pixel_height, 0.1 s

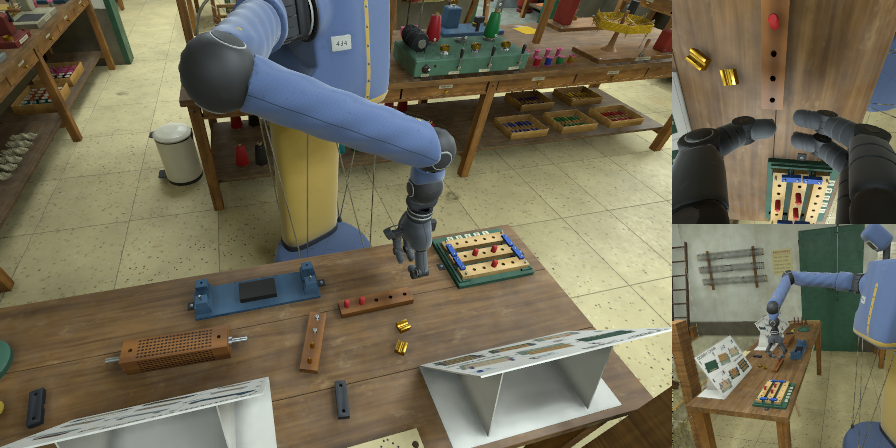R 211 765 657, 1 100 -1, -25 1 97, 18, tips 0 -21 159, 15 19 160, -15 20 160. Base. Camera 880, 2 68 73, 100 -2 0

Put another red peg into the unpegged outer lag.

R390272110500500501501t500500500i500500500m500500500 B500500500
